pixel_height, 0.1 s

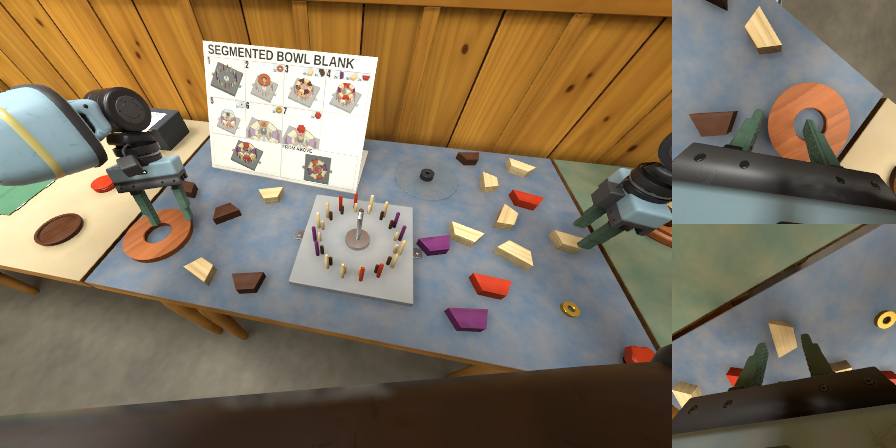R 511 402 285, 0 100 0, -41 0 -91, 47. L -355 403 327, 8 93 -37, -97 -1 -24, 56. Base. Head -4 53. Camera 456, 0 80 61, 100 0 0

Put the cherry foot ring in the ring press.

R584231054 L173218043500500500500 B500500500 E501499
